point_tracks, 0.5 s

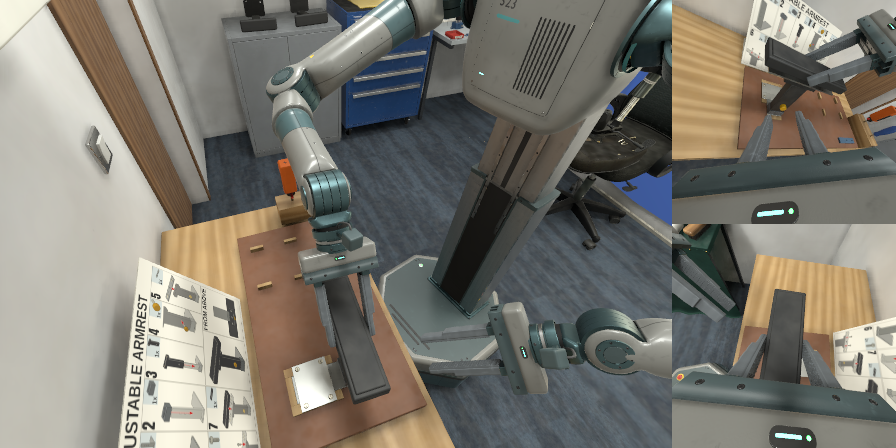R 27 198 588, 17 96 21, -96 21 -19, 64. L 177 236 590, -79 28 54, -27 -96 10, 43. Base. Camera 809, -1 -68 -74
0: (338.7, 270.2, 0.563)
1: (371.2, 325.3, 0.596)
2: (327.5, 337.8, 0.580)
10: (502.3, 346.7, 0.525)
11: (426.7, 334.6, 0.593)
12: (437.2, 369.1, 0.586)
base: (0.000, 0.000, 0.000)

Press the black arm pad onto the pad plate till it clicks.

0: (339.6, 272.8, 0.571)
1: (369.2, 327.9, 0.603)
2: (331.3, 338.6, 0.590)
10: (502.5, 347.0, 0.525)
11: (426.9, 334.8, 0.593)
12: (437.4, 369.3, 0.586)
